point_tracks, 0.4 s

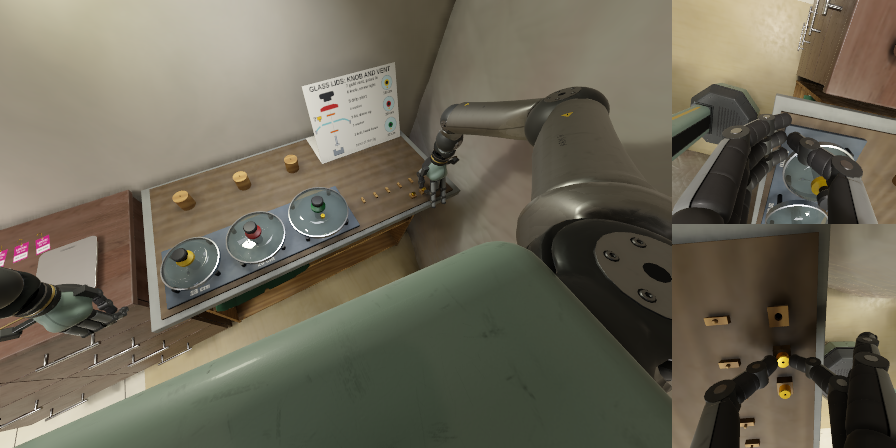R 355 -143 896, 1 52 85, 45 76 -47, 11, tips 0 -16 144, 23 87 142, 0 13 145, -23 84 143. L -545 219 543, 0 51 86, -56 -71 42, 0, tips 0 12 142, 23 -1 145, 0 -4 147, -23 -1 145. Base. Camera 735, 0 -51 -86
0: (434.8, 164.9, 0.794)
1: (421.3, 184.5, 0.903)
2: (426.2, 189.8, 0.889)
3: (0.000, -0.016, 0.144)
4: (0.023, 0.087, 0.142)
5: (0.000, 0.013, 0.145)
6: (-0.023, 0.084, 0.143)
10: (57.8, 303.4, 0.440)
11: (109.8, 309.8, 0.547)
12: (110.9, 317.0, 0.539)
13: (0.000, 0.012, 0.142)
14: (0.023, -0.001, 0.145)
15: (0.000, -0.004, 0.147)
16: (-0.023, -0.001, 0.145)
base: (0.000, 0.000, 0.000)

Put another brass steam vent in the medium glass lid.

0: (428.9, 161.5, 0.760)
1: (416.4, 183.3, 0.867)
2: (419.2, 187.0, 0.857)
3: (0.000, -0.008, 0.141)
4: (0.023, 0.089, 0.140)
5: (0.000, 0.002, 0.140)
6: (-0.023, 0.088, 0.140)
10: (57.8, 303.4, 0.440)
11: (109.8, 309.7, 0.547)
12: (111.0, 317.0, 0.539)
13: (0.000, -0.001, 0.136)
14: (0.023, 0.006, 0.143)
15: (0.000, 0.004, 0.143)
16: (-0.023, 0.006, 0.143)
